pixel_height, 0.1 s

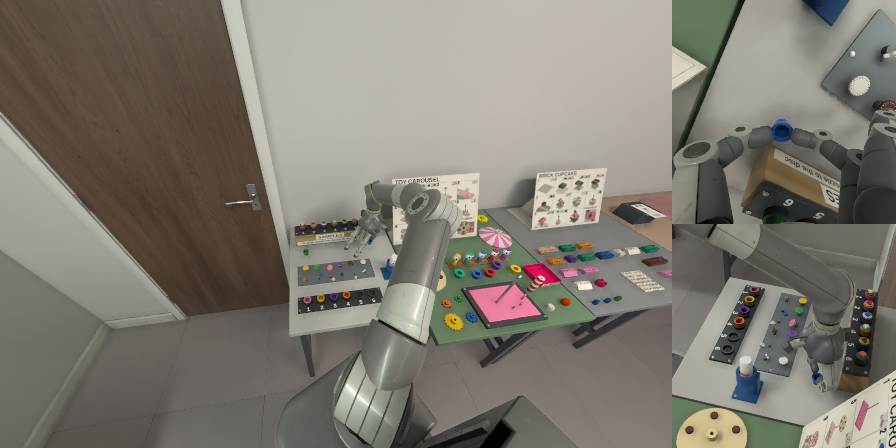R 162 778 770, 0 100 0, -77 0 -63, 20, tips 0 -25 158, 30 116 164, 0 18 160, -30 119 162. Camera 827, 0 66 75, 100 0 0

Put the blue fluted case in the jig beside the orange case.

R367245061500501500485t500501499i500504497m500498499r500499500
